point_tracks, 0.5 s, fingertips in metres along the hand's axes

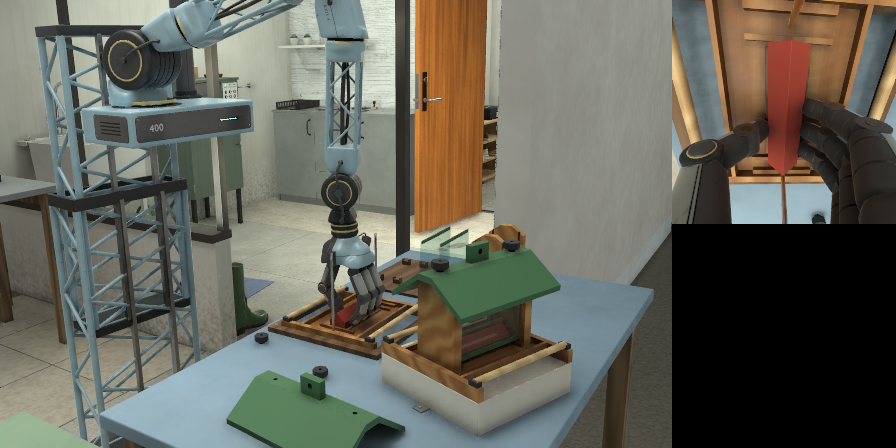R 31 194 1546, 7 97 23, 82 8 -57, 34, tips 0 -29 175, 30 28 178, 0 28 177, -30 28 177. Base. Camera 609, -3 -97 -25
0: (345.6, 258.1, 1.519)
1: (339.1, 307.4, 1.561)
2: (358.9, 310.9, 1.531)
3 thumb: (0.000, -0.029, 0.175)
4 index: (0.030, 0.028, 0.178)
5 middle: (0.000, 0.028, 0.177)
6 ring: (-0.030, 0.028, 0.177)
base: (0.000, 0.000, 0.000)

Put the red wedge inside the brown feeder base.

0: (345.8, 259.4, 1.520)
1: (342.1, 309.1, 1.559)
2: (356.4, 311.7, 1.537)
3 thumb: (0.000, -0.001, 0.163)
4 index: (0.030, 0.011, 0.173)
5 middle: (0.000, 0.011, 0.172)
6 ring: (-0.030, 0.011, 0.172)
